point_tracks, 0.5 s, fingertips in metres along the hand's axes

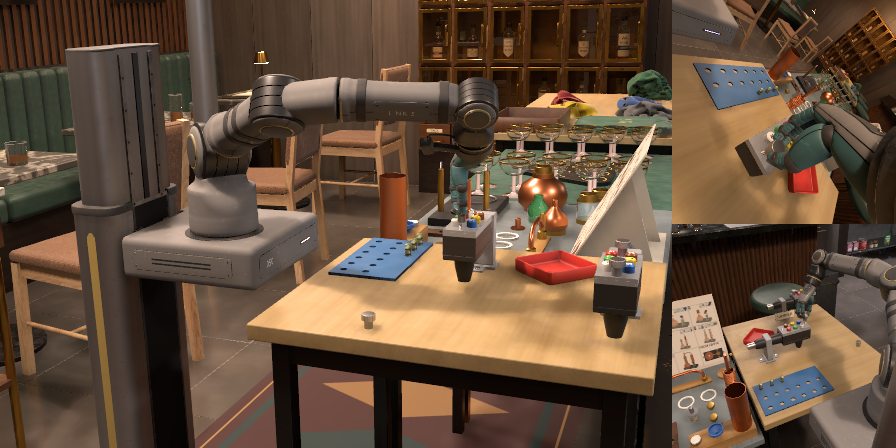R 213 -29 1422, 3 97 26, 4 -26 96, 16, tips 13 24 104, 20 51 106, 6 53 105. Base. Camera 488, -3 -97 -25
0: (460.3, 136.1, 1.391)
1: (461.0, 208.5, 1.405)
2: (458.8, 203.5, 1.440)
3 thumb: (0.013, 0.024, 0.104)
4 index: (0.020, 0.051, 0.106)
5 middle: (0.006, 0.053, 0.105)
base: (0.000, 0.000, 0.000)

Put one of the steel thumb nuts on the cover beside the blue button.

0: (459.3, 139.6, 1.394)
1: (459.3, 210.6, 1.415)
2: (458.1, 207.6, 1.436)
3 thumb: (0.014, 0.030, 0.103)
4 index: (0.019, 0.048, 0.104)
5 middle: (0.005, 0.051, 0.105)
